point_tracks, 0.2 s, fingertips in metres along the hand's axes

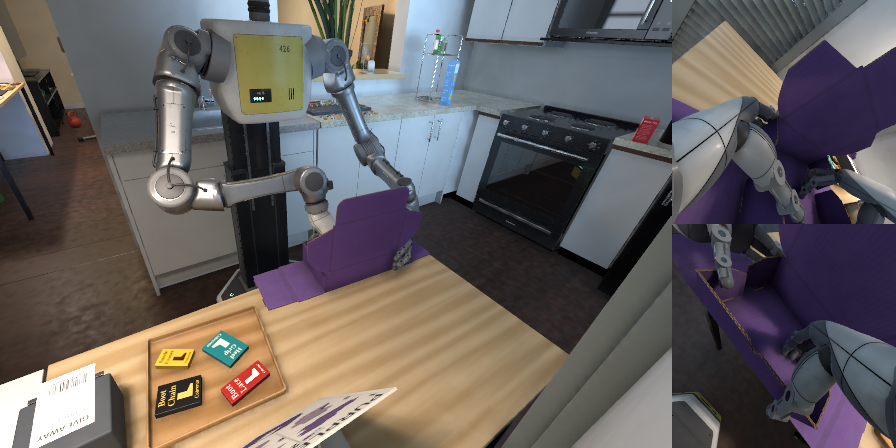R -33 87 922, -25 70 67, 71 60 -36, 79, tips 10 1 134, 25 95 135, 7 97 135, -11 96 131. L 135 60 912, -85 32 -42, -52 -63 58, 104, tips 7 25 127, 27 -121 132, 6 -126 134, -13 -124 128. Base. Camera 1397, 5 -84 -53
0: (334.1, 224.1, 0.842)
1: (312.9, 241.5, 0.940)
2: (335.8, 262.5, 0.904)
3 thumb: (0.010, 0.001, 0.134)
4 index: (0.025, 0.095, 0.135)
5 middle: (0.007, 0.097, 0.135)
6 ring: (-0.011, 0.096, 0.131)
10: (410.5, 230.1, 0.962)
11: (368.2, 230.0, 0.948)
12: (393.4, 257.7, 0.876)
13 thumb: (0.007, 0.025, 0.127)
14 index: (0.027, -0.121, 0.132)
15 middle: (0.006, -0.126, 0.134)
16 ring: (-0.013, -0.124, 0.128)
base: (0.000, 0.000, 0.000)

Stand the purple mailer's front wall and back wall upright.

0: (333.6, 228.1, 0.846)
1: (311.5, 243.6, 0.945)
2: (334.4, 266.2, 0.909)
3 thumb: (0.010, 0.002, 0.134)
4 index: (0.024, 0.101, 0.135)
5 middle: (0.007, 0.101, 0.136)
6 ring: (-0.011, 0.100, 0.131)
10: (409.0, 231.9, 0.965)
11: (366.7, 232.1, 0.952)
12: (392.0, 259.4, 0.878)
13 thumb: (0.007, 0.024, 0.127)
14 index: (0.025, -0.129, 0.128)
16 ring: (-0.013, -0.125, 0.128)
